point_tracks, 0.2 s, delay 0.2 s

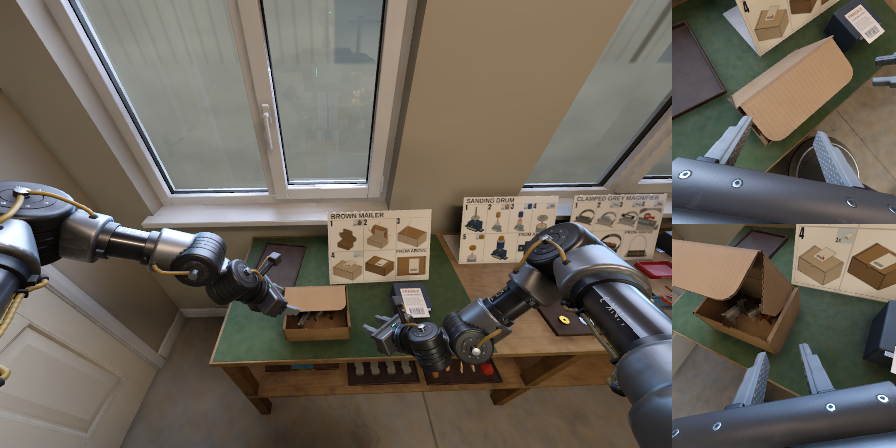R 109 293 689, -43 15 89, 80 -38 46, 38. L -138 213 658, 38 44 81, 65 49 -58, 76. Base. Camera 833, 0 -76 -65
0: (400.2, 334.1, 0.582)
1: (365.0, 329.0, 0.676)
2: (379.4, 317.6, 0.702)
10: (257.9, 290.1, 0.561)
11: (295.2, 311.4, 0.630)
12: (277.0, 288.2, 0.686)
base: (0.000, 0.000, 0.000)

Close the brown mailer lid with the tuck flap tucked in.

0: (413.2, 335.3, 0.592)
1: (374.3, 329.8, 0.679)
2: (387.0, 317.1, 0.709)
10: (272.2, 275.4, 0.593)
11: (303.7, 305.6, 0.644)
12: (294.5, 278.9, 0.711)
